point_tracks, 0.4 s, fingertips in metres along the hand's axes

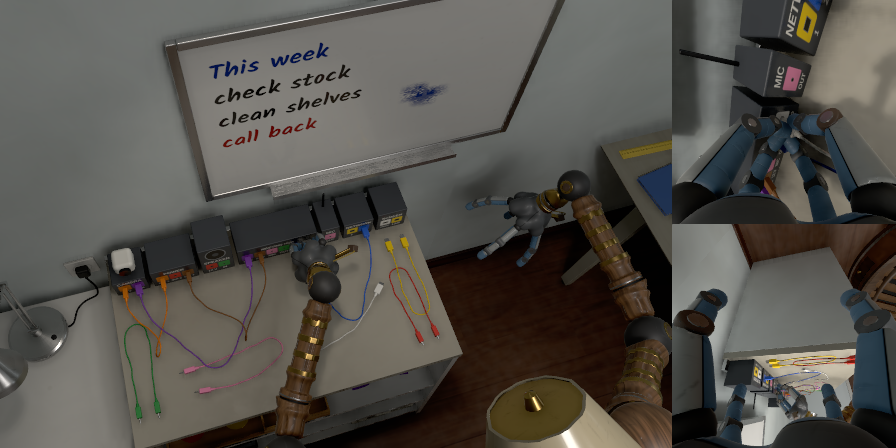R 462 29 1892, -53 45 71, -51 50 -70, 195, tips 0 -110 179, 109 0 179, 0 109 179, -109 0 179. L -76 67 1888, -17 -32 93, 92 29 27, 9, tips 0 20 178, 2 4 169, -1 -9 173, -16 -7 177. Base. Camera 1755, 4 -47 -88
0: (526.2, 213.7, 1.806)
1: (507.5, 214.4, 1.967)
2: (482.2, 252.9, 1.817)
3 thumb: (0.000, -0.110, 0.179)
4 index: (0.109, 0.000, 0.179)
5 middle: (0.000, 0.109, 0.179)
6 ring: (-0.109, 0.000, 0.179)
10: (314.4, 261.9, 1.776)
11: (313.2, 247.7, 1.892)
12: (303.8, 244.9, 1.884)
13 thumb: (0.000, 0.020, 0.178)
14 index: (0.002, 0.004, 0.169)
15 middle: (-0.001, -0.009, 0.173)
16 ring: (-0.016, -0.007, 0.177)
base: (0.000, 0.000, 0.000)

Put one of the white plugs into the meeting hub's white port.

0: (526.1, 213.7, 1.807)
1: (507.4, 214.4, 1.968)
2: (482.1, 252.9, 1.817)
10: (313.6, 260.2, 1.782)
11: (311.1, 245.6, 1.896)
12: (304.5, 243.6, 1.891)
13 thumb: (0.000, 0.000, 0.166)
14 index: (-0.009, 0.000, 0.161)
15 middle: (0.000, 0.010, 0.160)
16 ring: (0.010, 0.000, 0.159)
